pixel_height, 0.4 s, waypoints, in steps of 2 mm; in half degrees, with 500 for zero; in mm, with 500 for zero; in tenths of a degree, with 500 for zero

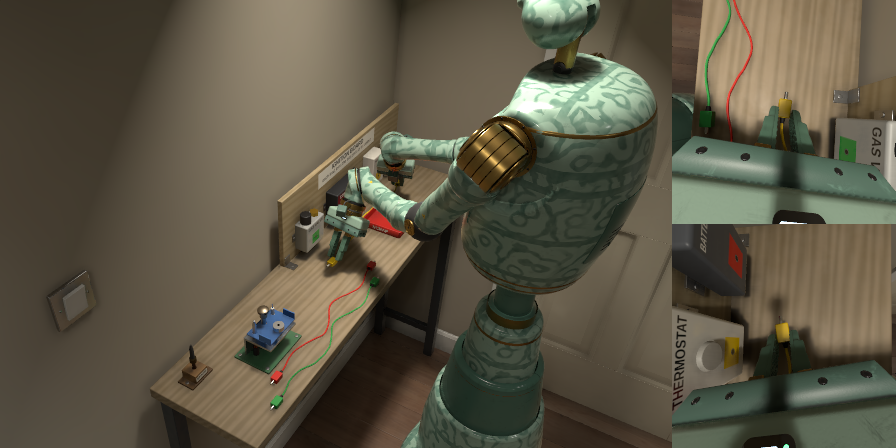R 224 1077 1716, 16 86 48, 95 -1 -30, 17. L 23 1071 1328, -30 87 -39, -79 0 61, 17. Base. Camera 1982, 1 59 81, 100 -2 0

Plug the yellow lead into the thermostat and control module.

R397179454500500499484 L335252457500500500483 B500499500
